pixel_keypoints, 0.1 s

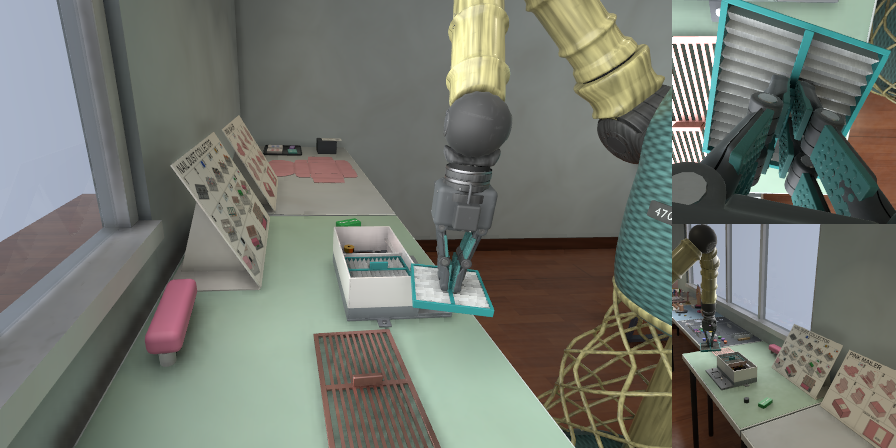R 180 80 598, -5 93 36, 99 10 -13, 5. Base. Camera 426, 4 -93 -36

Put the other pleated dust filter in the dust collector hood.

R608434547591537546603541542 B500500500
